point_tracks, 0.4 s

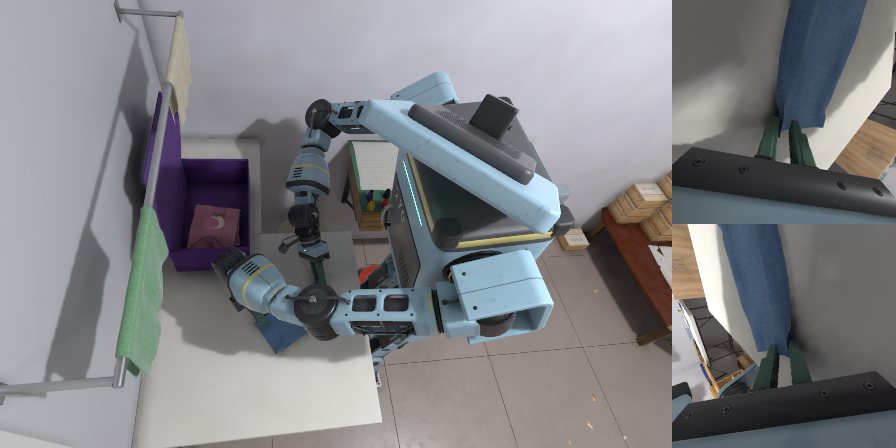R -49 171 1235, 22 94 27, -54 -12 83, 16. L -215 271 1138, 27 80 53, 60 29 -74, 16. Base. Camera 1139, 13 -55 -82
0: (309.9, 242.4, 1.202)
1: (322.0, 279.6, 1.220)
2: (316.2, 276.9, 1.250)
10: (242.9, 288.0, 1.075)
11: (262.5, 321.1, 1.125)
12: (256.7, 315.2, 1.152)
base: (0.000, 0.000, 0.000)

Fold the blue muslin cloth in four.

0: (309.5, 241.9, 1.203)
1: (321.6, 279.0, 1.221)
2: (315.8, 276.3, 1.251)
10: (242.6, 287.6, 1.076)
11: (262.1, 320.5, 1.127)
12: (256.4, 314.7, 1.153)
